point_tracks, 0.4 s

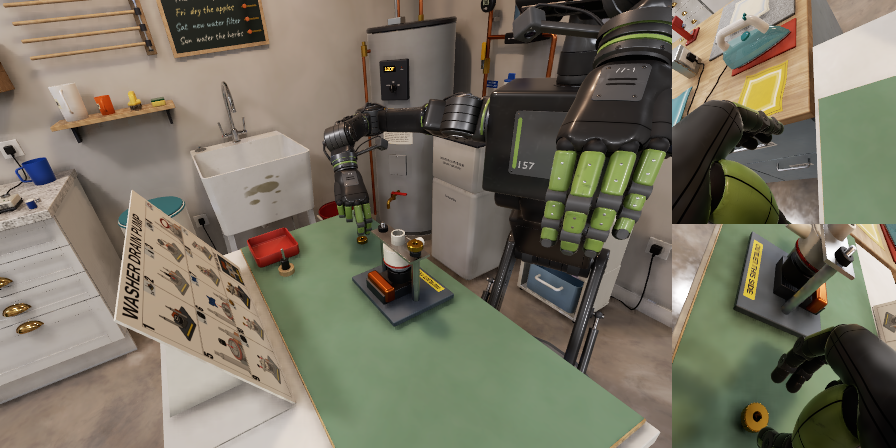R 62 3 856, 12 87 48, 15 46 -88, 39, tips 15 20 124, 24 74 125, 6 74 125, -10 42 60, -21 40 54. L 242 -14 356, 13 86 49, 64 -45 62, 96, tips 15 12 123, 21 -106 124, 4 -106 125, -13 -107 122, -28 -104 102. Base. Camera 496, -12 -86 -49
0: (355.8, 179.0, 0.799)
1: (357.6, 218.8, 0.882)
2: (362.6, 229.8, 0.831)
3: (0.015, 0.020, 0.124)
4: (0.024, 0.074, 0.125)
5: (0.006, 0.074, 0.125)
6: (-0.010, 0.042, 0.060)
7: (-0.021, 0.040, 0.054)
10: (598.7, 86.0, 0.298)
11: (580.9, 187.5, 0.393)
12: (556.1, 235.5, 0.320)
13: (0.015, 0.012, 0.123)
14: (0.021, -0.106, 0.124)
15: (0.004, -0.106, 0.125)
16: (-0.013, -0.107, 0.122)
17: (-0.028, -0.104, 0.102)
base: (0.000, 0.000, 0.000)

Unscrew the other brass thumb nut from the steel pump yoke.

0: (356.1, 144.8, 0.744)
1: (366.4, 190.3, 0.823)
2: (354.8, 201.0, 0.779)
3: (0.015, 0.019, 0.124)
4: (0.024, 0.075, 0.125)
5: (0.006, 0.075, 0.125)
6: (-0.010, 0.040, 0.064)
7: (-0.022, 0.039, 0.058)
10: (599.1, 85.9, 0.298)
11: (581.1, 187.5, 0.393)
12: (556.4, 235.4, 0.320)
